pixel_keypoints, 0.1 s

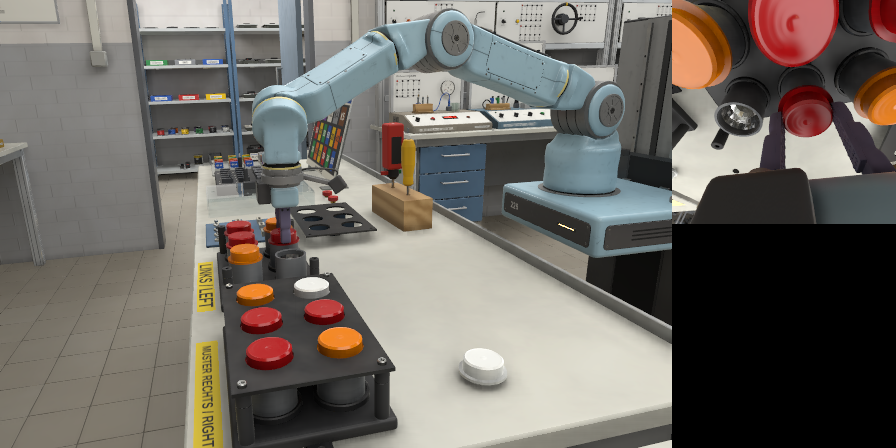R -86 18 850, 2 96 29, -24 -28 93, 43. Base. Camera 335, -3 -96 -28

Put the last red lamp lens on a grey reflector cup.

R445410500452526494445505507 B500500500
